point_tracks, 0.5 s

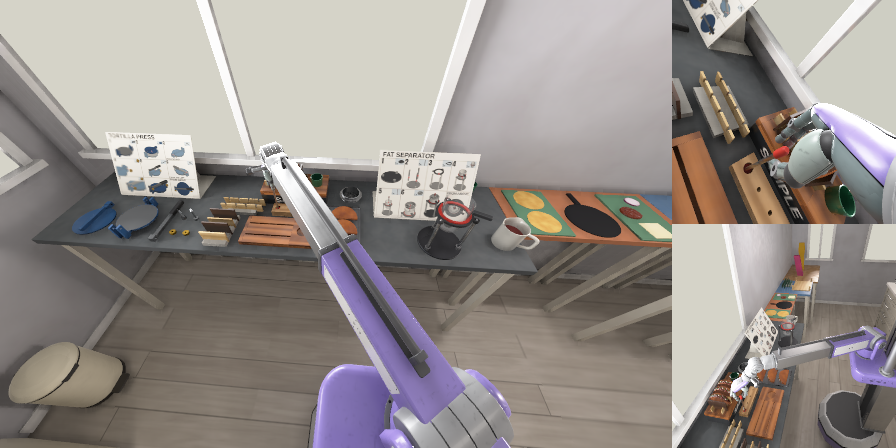R -276 -169 975, 0 67 74, -43 -67 61, 24, tips 15 28 122, 24 67 123, 7 67 123, -9 31 78, -19 32 71. Base. Head 5 48. Camera 780, 0 -67 -74
0: (264.2, 158.8, 0.886)
1: (271.9, 186.4, 0.961)
2: (269.3, 180.6, 0.988)
3: (0.015, 0.028, 0.122)
4: (0.024, 0.067, 0.123)
5: (0.007, 0.067, 0.123)
6: (-0.009, 0.031, 0.078)
7: (-0.019, 0.032, 0.071)
base: (0.000, 0.000, 0.000)
head: (0.087, 0.838)

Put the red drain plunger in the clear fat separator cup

0: (264.2, 158.8, 0.886)
1: (271.4, 185.2, 0.967)
2: (269.8, 181.8, 0.983)
3: (0.015, 0.037, 0.121)
4: (0.024, 0.060, 0.122)
5: (0.007, 0.056, 0.122)
6: (-0.009, 0.032, 0.078)
7: (-0.018, 0.032, 0.071)
